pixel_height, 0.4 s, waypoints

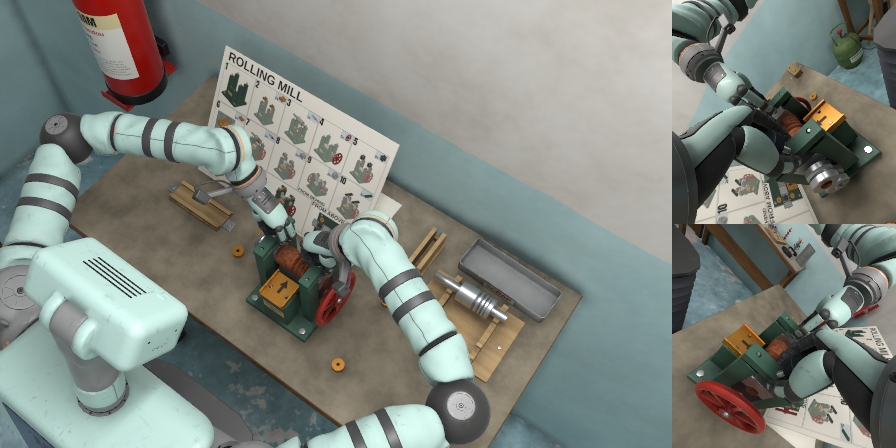R -42 1158 593, 0 100 -1, -81 0 59, 17, tips 13 24 104, 18 53 105, 3 54 105. L -125 1158 654, 0 100 0, -81 0 59, 17, tips 13 -24 104, 17 -53 105, 3 -54 106. Base. Camera 1335, -1 86 51, 100 1 0

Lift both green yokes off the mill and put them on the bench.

R321258215500500500485t502514495i499491496m500494498 L266223217500500500485t501485495i500509497m500507497 B500500500
